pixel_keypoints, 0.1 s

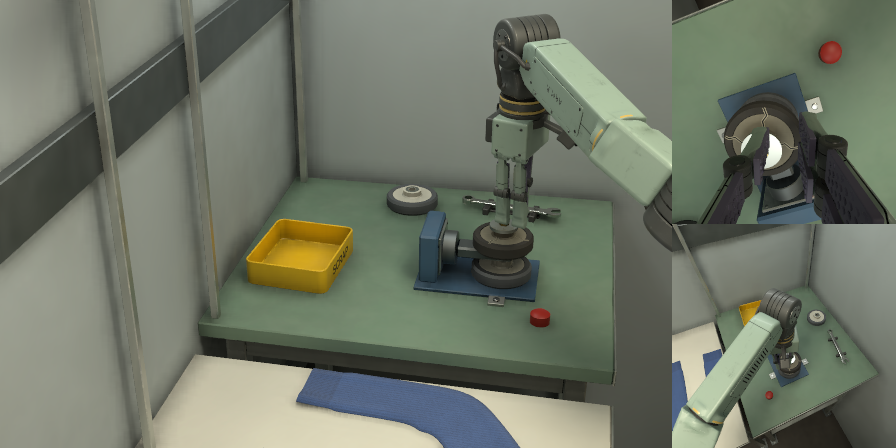R 259 -22 1413, 3 89 45, -54 39 -74, 24. Camera 766, -3 -89 -45

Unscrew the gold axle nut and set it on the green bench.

R674349519676456517662472519
